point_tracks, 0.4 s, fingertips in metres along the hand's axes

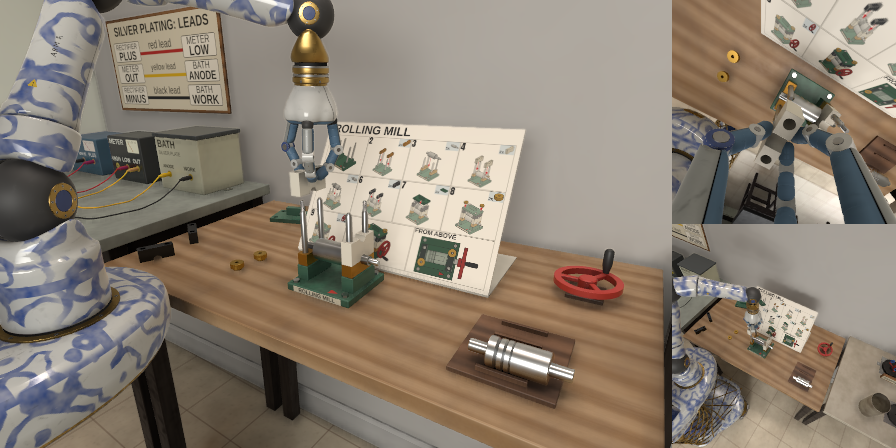R -43 -88 765, -1 93 36, 82 22 -54, 17, tips 0 -22 147, 10 9 144, -10 9 144. Base. Camera 383, -4 -94 -33
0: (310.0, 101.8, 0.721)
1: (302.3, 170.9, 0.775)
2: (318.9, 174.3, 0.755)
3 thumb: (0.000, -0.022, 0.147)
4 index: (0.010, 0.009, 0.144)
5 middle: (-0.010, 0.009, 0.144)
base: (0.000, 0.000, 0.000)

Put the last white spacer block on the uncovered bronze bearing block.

0: (312.7, 108.0, 0.731)
1: (307.5, 176.2, 0.782)
2: (317.5, 178.4, 0.770)
3 thumb: (0.000, -0.010, 0.142)
4 index: (0.004, 0.002, 0.140)
5 middle: (-0.004, 0.002, 0.140)
